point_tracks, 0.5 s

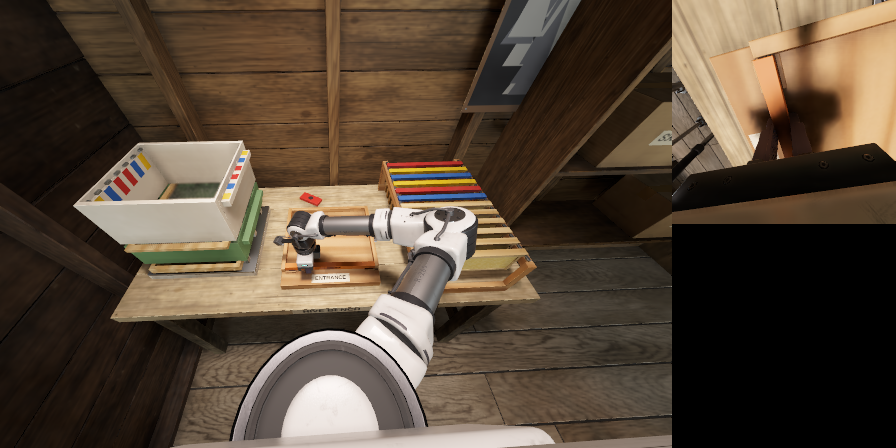R -95 150 783, 0 65 76, -4 -76 65, 17. Base. Camera 732, 0 -66 -76
0: (304.2, 246.4, 0.692)
1: (307.5, 270.8, 0.771)
2: (307.9, 261.4, 0.795)
base: (0.000, 0.000, 0.000)

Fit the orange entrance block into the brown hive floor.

0: (304.2, 246.0, 0.691)
1: (307.4, 272.4, 0.766)
2: (308.0, 259.2, 0.799)
